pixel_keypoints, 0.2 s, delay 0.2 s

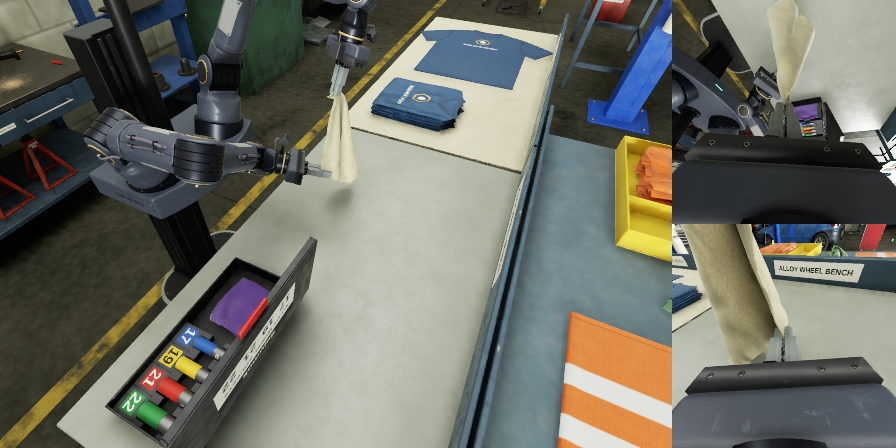R -26 -153 1117, 96 18 21, 2 72 -69, 2. L -1 -350 977, -28 82 50, 66 54 -52, 2. Base. Camera 855, -1 -69 -73

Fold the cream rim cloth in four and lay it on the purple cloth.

R441414460479420483480424489 L509227500499301505495299501 B500500500
